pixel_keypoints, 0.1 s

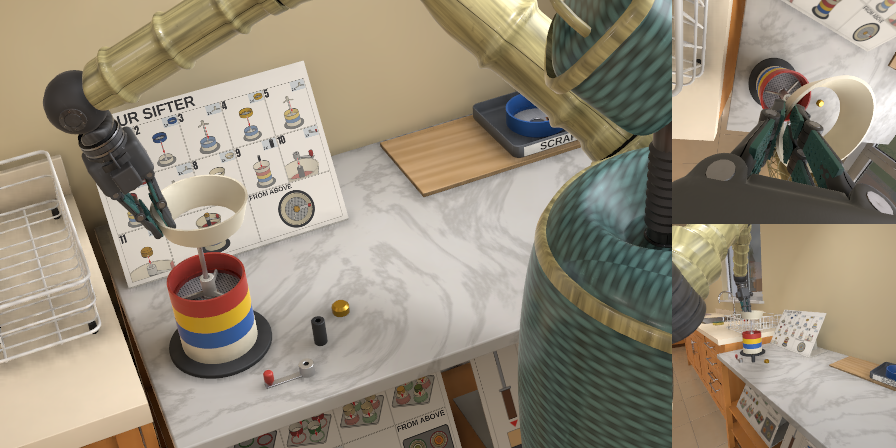R -265 -9 1665, 38 67 64, 85 -53 6, 10. Camera 1208, -11 -81 -58

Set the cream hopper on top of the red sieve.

R273413498307503499318492498
